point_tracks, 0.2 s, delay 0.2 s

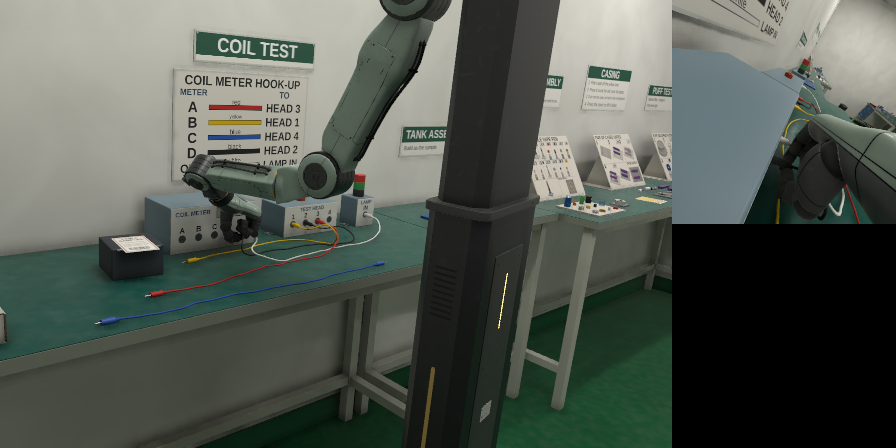R -265 49 1687, -11 90 42, 75 -21 63, 0, tips 20 50 128, 25 62 131, 8 54 76, -13 52 68. Base. Camera 510, 8 -97 -25
0: (239.3, 200.7, 1.636)
1: (234.3, 242.0, 1.680)
2: (240.6, 240.3, 1.693)
3: (0.020, 0.050, 0.128)
4: (0.025, 0.062, 0.131)
5: (0.008, 0.054, 0.076)
6: (-0.013, 0.052, 0.068)
base: (0.000, 0.000, 0.000)

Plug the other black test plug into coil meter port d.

0: (235.2, 197.9, 1.641)
1: (230.1, 239.2, 1.685)
2: (236.5, 237.5, 1.698)
3: (0.025, 0.067, 0.118)
4: (0.029, 0.044, 0.119)
